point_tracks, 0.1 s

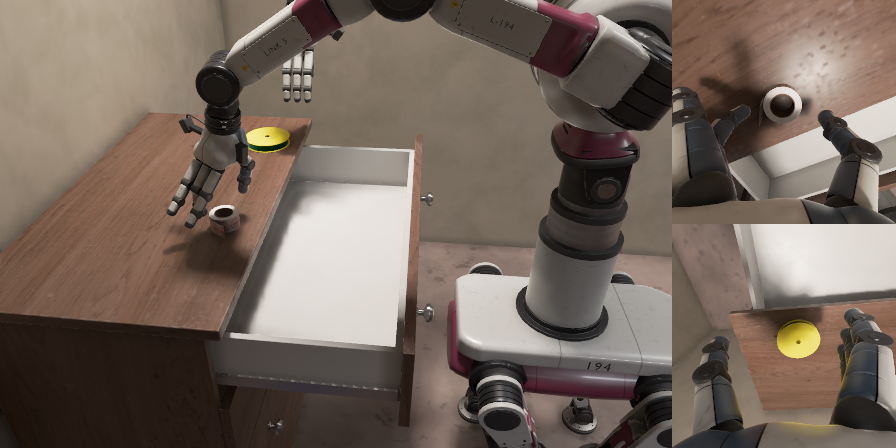R -74 -322 1330, 2 83 55, -15 55 -82, 126, tips 0 -76 145, 23 74 147, 0 74 147, -23 74 147. L -206 -50 1062, -12 77 63, 62 -44 66, 80, tips 0 50 145, 23 -97 134, 0 -47 147, -23 -97 134. Camera 755, -2 -84 -55
0: (299.9, 28.8, 1.264)
1: (308.5, 71.6, 1.391)
2: (296.3, 93.8, 1.270)
3: (0.000, -0.076, 0.145)
4: (0.023, 0.074, 0.147)
5: (0.000, 0.074, 0.147)
6: (-0.023, 0.074, 0.147)
10: (221.9, 139.2, 0.987)
11: (241.9, 184.9, 1.095)
12: (201.2, 207.2, 1.029)
13: (0.000, 0.050, 0.145)
14: (0.023, -0.097, 0.134)
15: (0.000, -0.047, 0.147)
16: (-0.023, -0.097, 0.134)

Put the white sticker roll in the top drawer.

0: (299.9, 28.8, 1.264)
1: (308.6, 71.6, 1.390)
2: (296.4, 93.8, 1.270)
5: (0.000, 0.074, 0.146)
10: (222.2, 139.1, 0.986)
11: (242.0, 184.7, 1.095)
12: (201.3, 207.1, 1.029)
14: (0.023, -0.100, 0.132)
15: (0.000, -0.048, 0.147)
16: (-0.023, -0.100, 0.132)
